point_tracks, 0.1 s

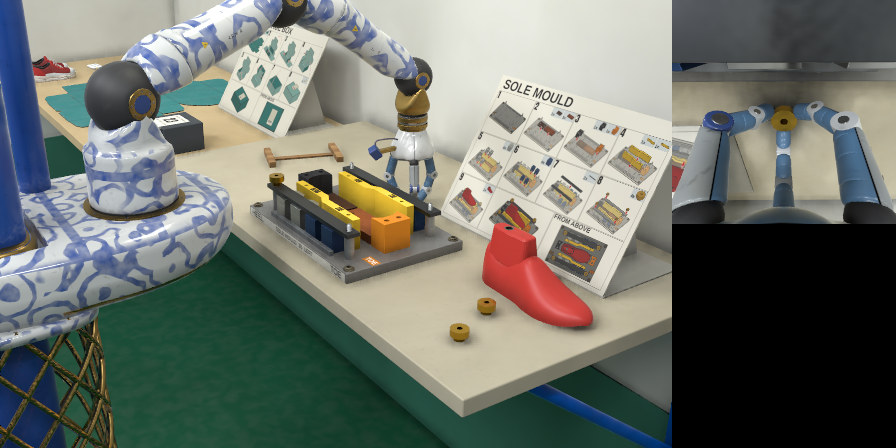R 155 -54 1749, 2 91 41, -2 -41 91, 26, tips 0 -21 146, 18 10 146, -18 10 146. Base. Camera 1487, -1 -92 -40
0: (411.3, 140.6, 1.701)
1: (411.6, 200.7, 1.729)
2: (409.4, 192.3, 1.770)
3: (0.000, -0.021, 0.146)
4: (0.018, 0.010, 0.146)
5: (-0.018, 0.010, 0.146)
base: (0.000, 0.000, 0.000)

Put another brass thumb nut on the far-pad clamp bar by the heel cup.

0: (411.3, 137.8, 1.699)
1: (411.3, 196.5, 1.734)
2: (409.9, 191.1, 1.761)
3: (0.000, -0.013, 0.142)
4: (0.007, 0.004, 0.140)
5: (-0.007, 0.004, 0.140)
